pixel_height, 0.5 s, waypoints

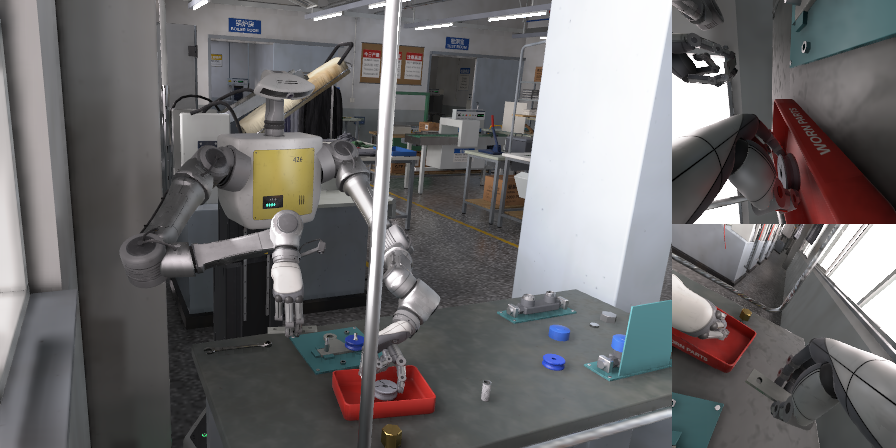R -75 550 1145, 0 100 0, 11 0 -99, 17, tips 15 32 134, 26 65 135, 7 65 136, -11 46 60. L 133 641 1062, 8 64 -76, 99 4 14, 32, tips 13 -17 134, 16 -80 135, 7 -49 68, -11 -46 60. Camera 678, 1 25 97, 100 -4 0

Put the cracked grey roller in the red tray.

R291327128500500500485t503520493i498491497m499489495r500499500 L382393019500500500485t502483498i502517497m500500500r500500500
